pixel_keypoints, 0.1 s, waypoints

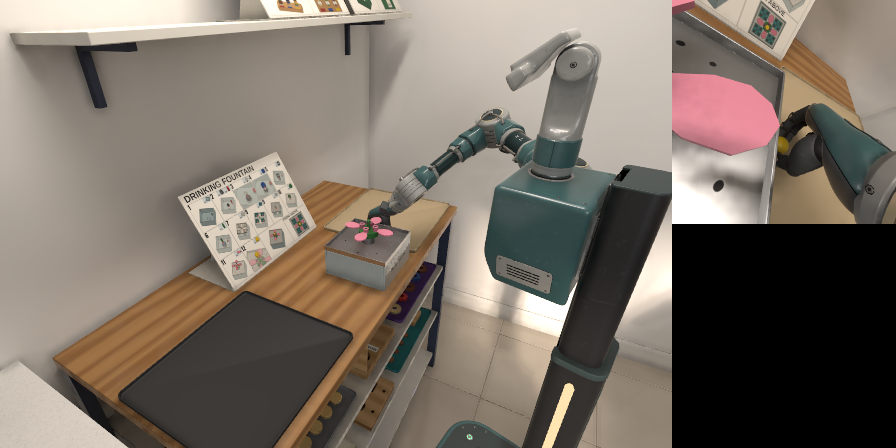R 145 40 1298, 3 88 48, -70 -32 64, 22, tips 15 29 124, 24 66 125, 6 66 125, -10 41 61, -22 40 55. Base. Camera 1565, -3 -88 -48

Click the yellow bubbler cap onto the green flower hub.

R543455487545506491539503484t501503500i500500500m500498499r500499500l500500500 B500500500
